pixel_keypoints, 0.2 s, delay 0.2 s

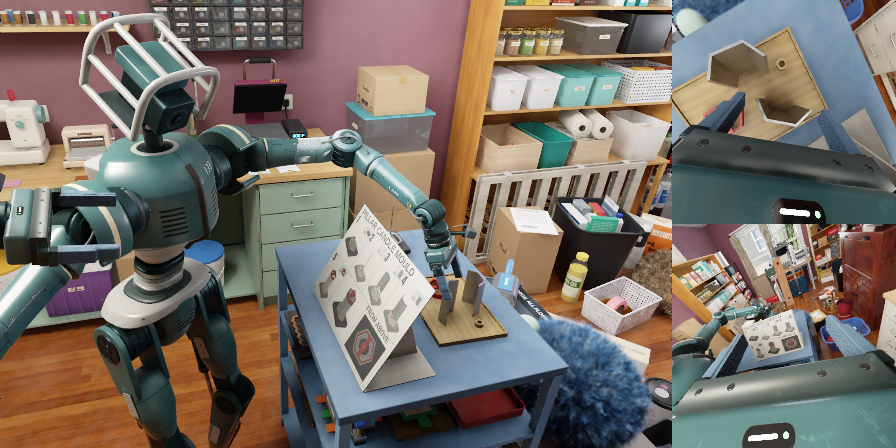R -324 0 730, 90 -1 43, 35 61 -71, 110. L 312 160 1370, 34 90 29, -45 42 -79, 102. Base. Camera 927, 4 -87 -49

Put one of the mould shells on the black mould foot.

R175501500 L604544508610621508623585507 B500500500
